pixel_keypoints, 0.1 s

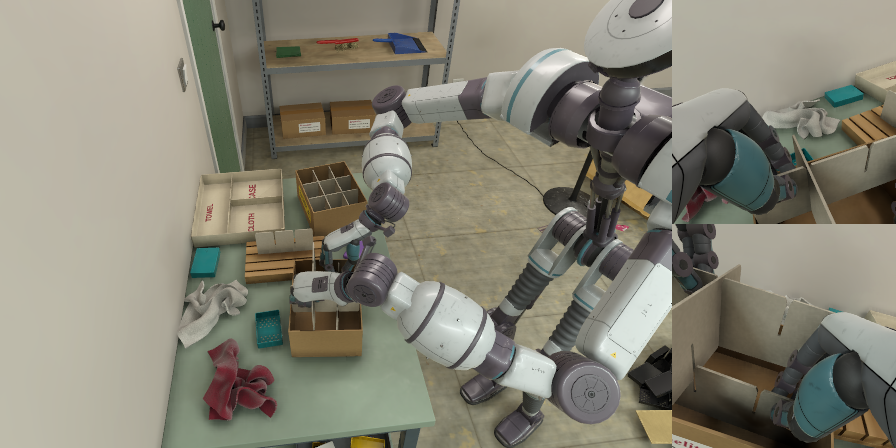R 6 143 1313, -8 90 42, -100 -8 -1, 0, tips 22 48 152, 31 65 154, 6 66 154. L -56 178 1149, -7 41 91, 100 5 5, 0, tips 22 -49 153, 29 -67 155, 7 -66 155. Base. Camera 1084, -1 -74 -67

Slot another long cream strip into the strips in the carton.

R505518500t504522491i499486494m500492496 L477592510t502477491i500515494m500509496 B500500500
